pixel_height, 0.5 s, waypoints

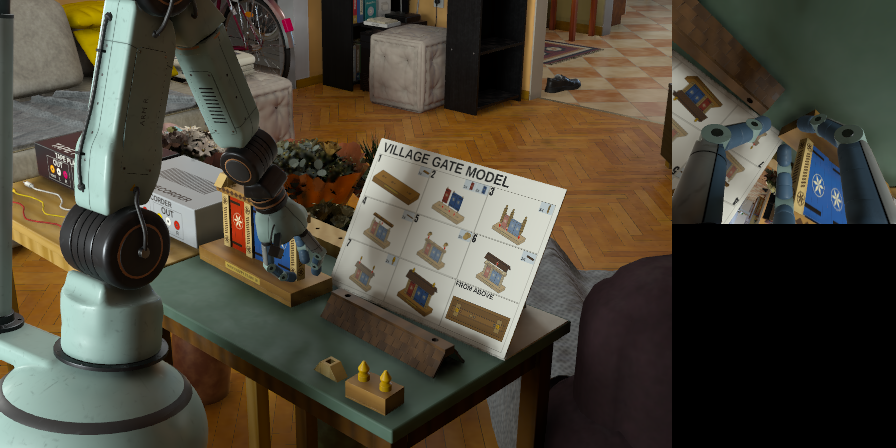R -67 710 1522, 32 91 25, -81 12 58, 35, tips 0 -26 146, 22 13 146, -22 13 146. Base. Camera 812, 0 38 92, 100 1 0

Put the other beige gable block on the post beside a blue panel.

R334305080485559519501t500499500i500500500m500500500
